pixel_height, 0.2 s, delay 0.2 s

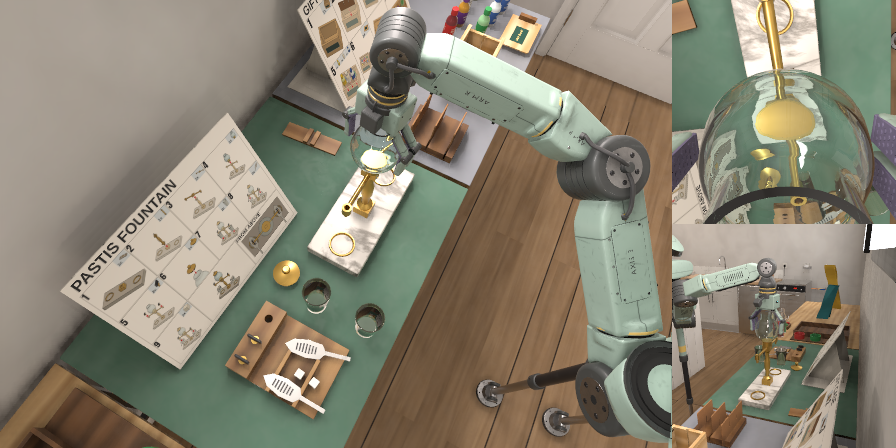R 105 693 494, 0 100 0, 79 0 -62, 110. Base. Camera 961, 4 90 44, 100 -4 0

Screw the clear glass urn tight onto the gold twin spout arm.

R375147268500400500500 B500500500
